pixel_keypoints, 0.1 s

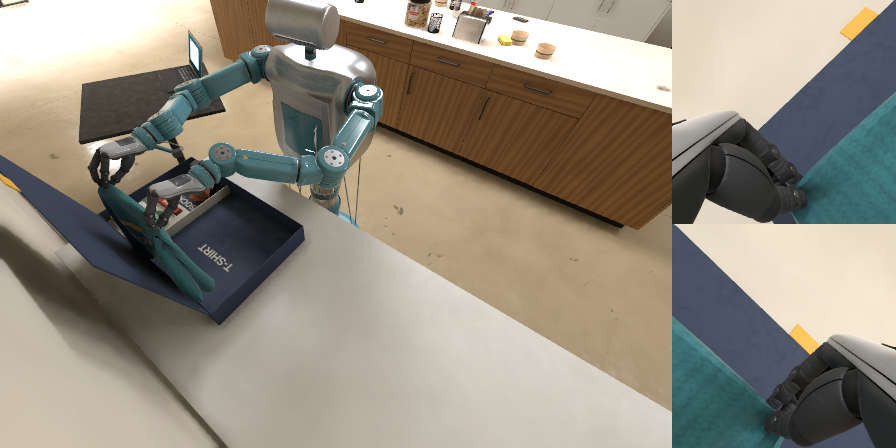R -600 -106 799, -45 88 17, -41 -3 -91, 0, tips 12 36 125, 21 50 126, 3 52 126. L -427 -2 718, -45 88 17, 41 3 91, 0, tips 15 -35 125, 22 -49 125, 3 -49 127. Base. Camera 980, 1 -62 -78

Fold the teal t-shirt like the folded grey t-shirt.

R284389510275452512267450513t506530487i498480490m501489494 L335444511322511514314511514t503467486i496518491m502512493 B500500500
